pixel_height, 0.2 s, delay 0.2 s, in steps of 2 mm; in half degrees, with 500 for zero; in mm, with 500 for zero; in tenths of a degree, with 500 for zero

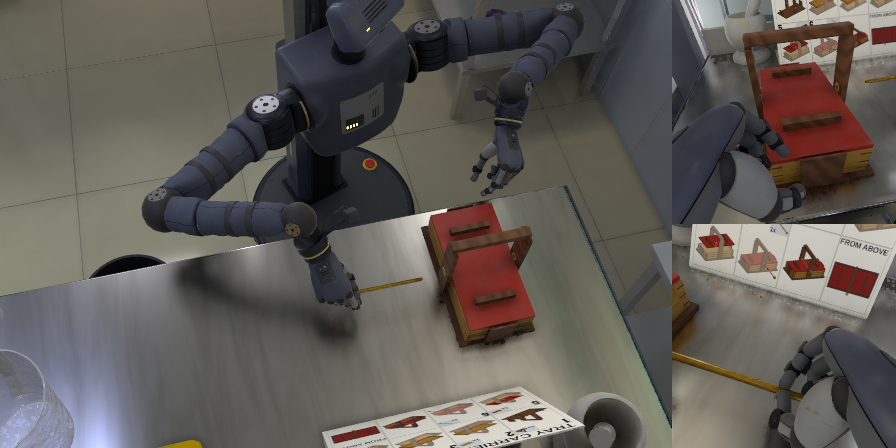R 64 1476 651, 44 89 9, 20 0 -98, 0, tips 18 37 107, 19 54 109, 6 45 62, -10 43 56, -22 42 51. L 343 1443 906, -47 82 -33, -37 16 92, 18, tips 15 -24 124, 15 -70 125, 6 -44 74, -10 -40 66, -21 -39 59. Base. Camera 2396, 1 87 49, 100 -1 0

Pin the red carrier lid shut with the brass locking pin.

R366288459500500500501t502518488i504483487m500500500r500500501l501500500 L479183476500500500501t500501500i499500500m500500500l500500500 B500500500
